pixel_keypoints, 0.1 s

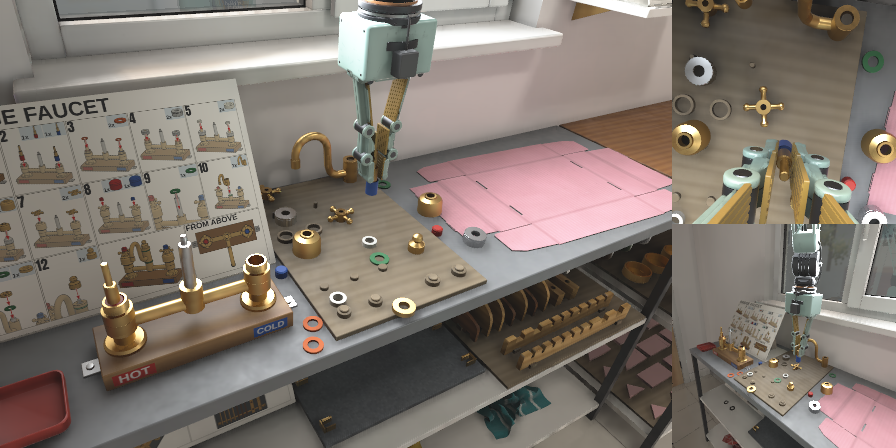R 64 -99 843, -4 82 58, 88 -24 41, 13. Camera 1303, 5 -83 -56

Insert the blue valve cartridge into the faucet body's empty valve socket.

R524309443511419446526414445
